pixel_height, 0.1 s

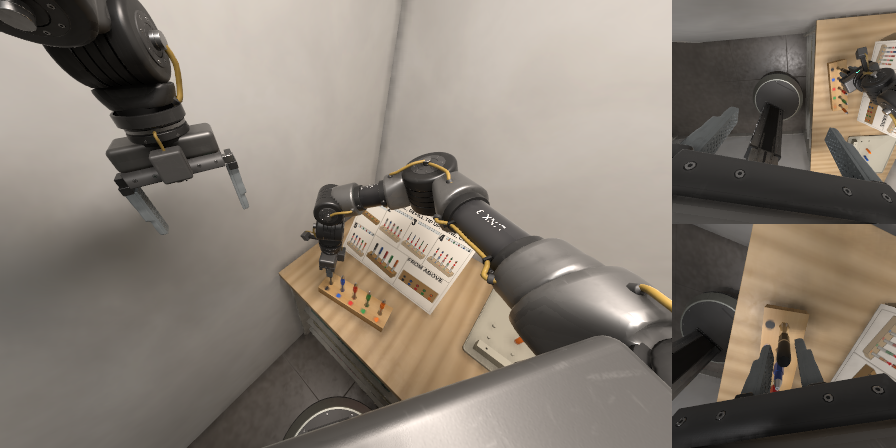R -18 655 416, -1 100 0, 20 1 98, 28. L -208 242 259, 4 100 -8, 88 0 48, 110. Base. Camera 785, 0 72 69, 100 0 0

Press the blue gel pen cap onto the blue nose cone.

R331264156 L203211542 B500500500
